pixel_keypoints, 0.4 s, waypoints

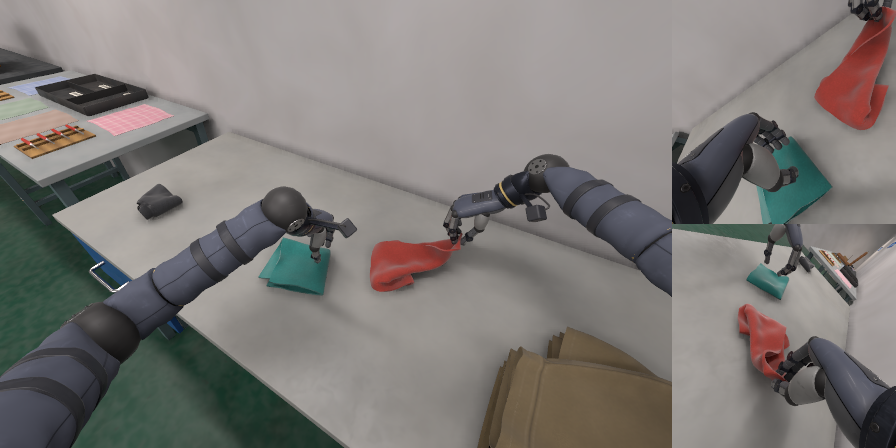R 298 35 703, 0 74 67, -94 -22 25, 1, tips 20 39 124, 22 56 126, 4 54 125, -12 49 122, -28 51 109. L -33 59 667, 0 74 67, -34 63 -70, 35, tips 15 -22 124, 21 -72 125, 4 -72 125, -13 -73 122, -28 -75 109. Base. Head 0 42. Camera 1388, 0 -74 -67

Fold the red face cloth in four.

R630418418617489428611486427t497513495i499491497m500496498r500500500l500500500 L483476500479552496489524504t500500500i500500500m500501500r500499500l500500500 B500500501
